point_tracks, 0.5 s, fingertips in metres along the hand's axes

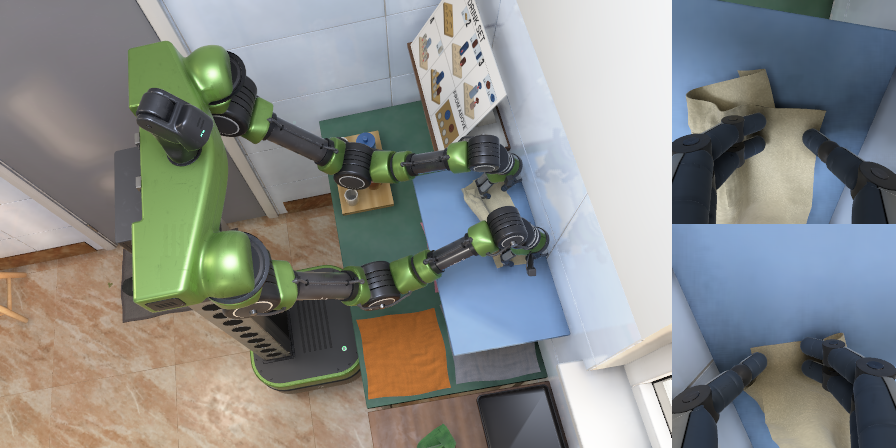R 474 88 1485, 10 39 92, -99 7 8, 30, tips 0 -24 146, 12 23 147, -12 23 147. L 435 -94 1569, 7 40 92, 97 -23 2, 33, tips 0 26 145, 12 -25 147, -12 -24 146. Base. Camera 1825, -13 -38 -91
0: (528.6, 240.6, 1.375)
1: (528.8, 256.6, 1.483)
2: (508.9, 257.9, 1.487)
3 thumb: (0.000, -0.024, 0.146)
4 index: (0.012, 0.023, 0.147)
5 middle: (-0.012, 0.023, 0.147)
10: (503.3, 167.1, 1.459)
11: (504.0, 186.3, 1.569)
12: (485.3, 190.7, 1.568)
13 thumb: (0.000, 0.026, 0.145)
14 index: (0.012, -0.025, 0.147)
15 middle: (-0.012, -0.024, 0.146)
base: (0.000, 0.000, 0.000)

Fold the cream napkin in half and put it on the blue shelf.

0: (527.8, 241.0, 1.376)
1: (529.1, 256.8, 1.484)
2: (509.1, 258.3, 1.488)
3 thumb: (0.000, -0.024, 0.145)
10: (502.8, 167.5, 1.461)
11: (504.3, 186.6, 1.571)
12: (485.4, 191.1, 1.570)
13 thumb: (0.000, 0.025, 0.145)
14 index: (0.012, -0.024, 0.147)
